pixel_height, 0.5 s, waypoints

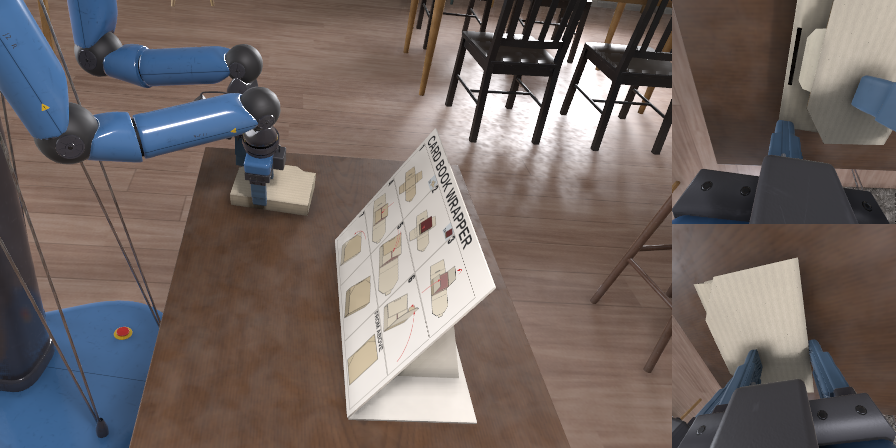R -75 703 1099, 4 94 33, -9 33 -94, 61. L -129 706 1205, 1 100 3, -13 3 -99, 0. Base. Camera 749, 6 58 81, 99 -11 0

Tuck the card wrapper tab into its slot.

R264185043485500501499 L242161037500500501501 B500500500
